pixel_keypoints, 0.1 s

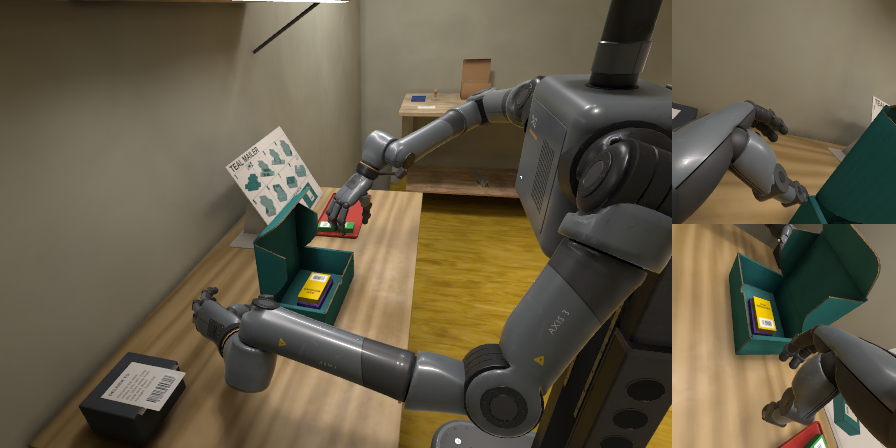R 46 1 1043, 3 83 56, -84 33 -44, 63, tips 17 7 124, 27 86 125, 6 86 125, -16 87 121. L -211 159 783, 9 -9 99, 98 21 -7, 75, tips 17 -1 124, 28 -92 125, 6 -92 124, -17 -93 121. Base. Camera 1506, -4 -87 -49

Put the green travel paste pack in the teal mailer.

R511437534522486532502502528t500500500i500500500m500500500r500500500 L373643500420622500373606500t500500500i500500500m500500500r500500500 B500500500
